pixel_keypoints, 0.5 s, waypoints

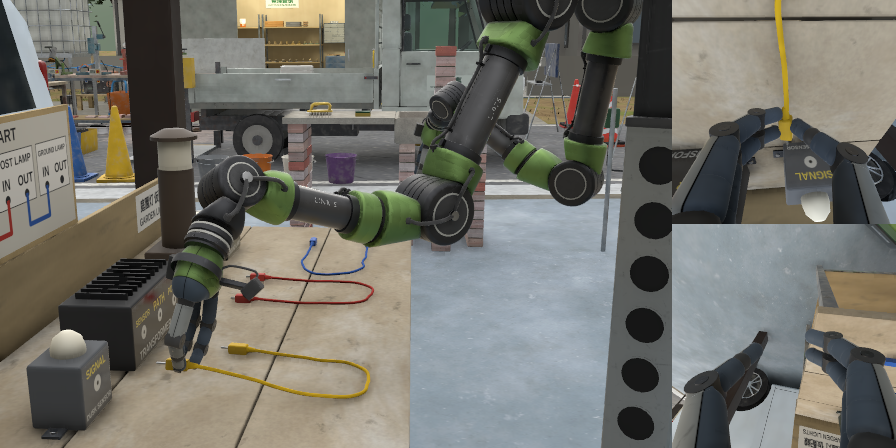R 214 -125 1955, -24 87 43, 1 44 -90, 46, tips 0 -32 146, 12 31 147, -12 31 147. L -200 176 1009, -20 96 19, -20 15 -97, 8, tips 0 15 144, 12 -10 146, -12 -10 146. Base. Camera 1290, -1 -97 -23

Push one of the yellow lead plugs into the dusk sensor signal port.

R596361500580417501583434498t500500500i500500500m500500500 L324591484302729470310725463t500472484i500524487m500525486 B500500500
